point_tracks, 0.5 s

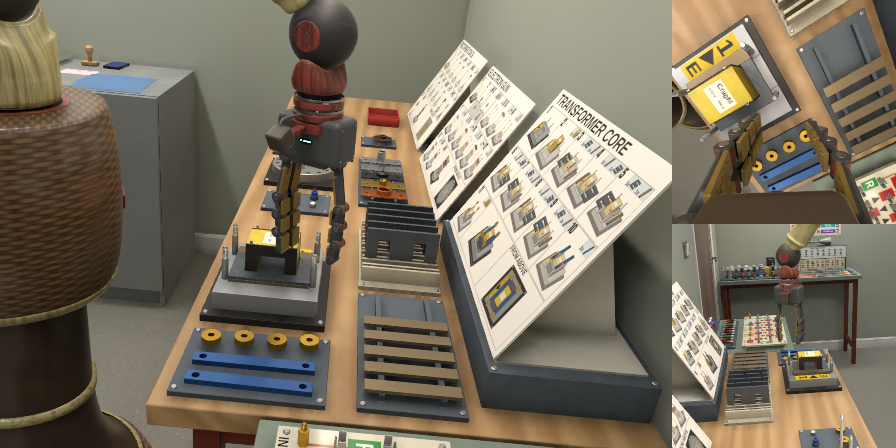R -36 24 853, -8 91 42, 87 27 -42, 60. Base. Camera 498, 9 -91 -41
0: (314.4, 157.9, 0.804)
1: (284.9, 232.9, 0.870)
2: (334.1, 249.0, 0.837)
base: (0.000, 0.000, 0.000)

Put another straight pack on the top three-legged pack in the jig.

0: (360.6, 188.4, 0.811)
1: (348.8, 261.9, 0.879)
2: (360.7, 276.6, 0.842)
